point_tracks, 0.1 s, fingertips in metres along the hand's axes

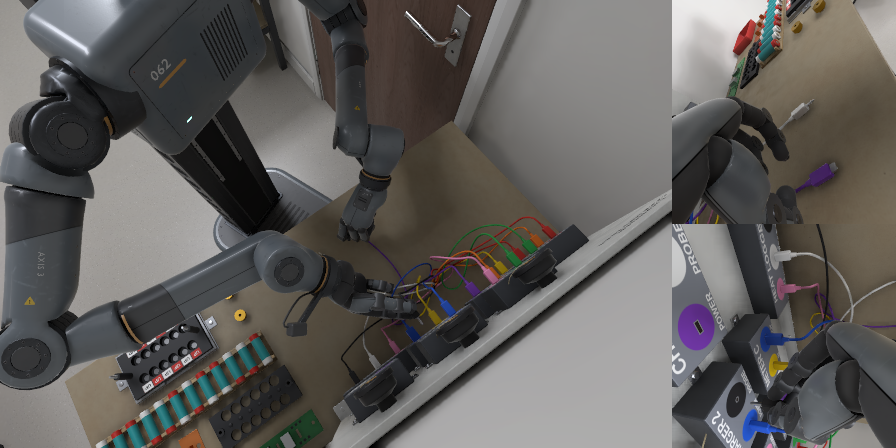R 114 140 656, 98 17 -13, 7 32 95, 2, tips 15 36 124, 24 54 126, 6 55 125, -13 42 57. L 57 13 917, 19 48 85, 56 -77 31, 13, tips 17 -26 108, 26 -66 109, 6 -44 74, -13 -40 67. Base. Camera 911, -8 -33 -94
0: (333.3, 294.0, 0.672)
1: (405.3, 307.3, 0.646)
2: (404.0, 308.9, 0.667)
3 thumb: (0.015, 0.036, 0.124)
4 index: (0.024, 0.054, 0.126)
5 middle: (0.006, 0.055, 0.125)
6 ring: (-0.013, 0.042, 0.057)
10: (351.8, 200.8, 0.815)
11: (363.6, 223.1, 0.922)
12: (355.9, 234.0, 0.912)
13 thumb: (0.017, -0.026, 0.108)
14 index: (0.026, -0.066, 0.109)
15 middle: (0.006, -0.044, 0.074)
16 ring: (-0.013, -0.040, 0.067)
base: (0.000, 0.000, 0.000)

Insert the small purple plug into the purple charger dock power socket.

0: (334.3, 296.5, 0.669)
1: (406.6, 309.5, 0.645)
2: (405.3, 310.7, 0.664)
3 thumb: (0.022, 0.074, 0.103)
4 index: (0.022, 0.031, 0.115)
5 middle: (0.006, 0.035, 0.113)
6 ring: (-0.013, 0.041, 0.057)
10: (349.1, 201.0, 0.822)
11: (361.2, 222.9, 0.930)
12: (353.9, 233.8, 0.920)
13 thumb: (0.018, -0.026, 0.107)
16 ring: (-0.013, -0.040, 0.066)
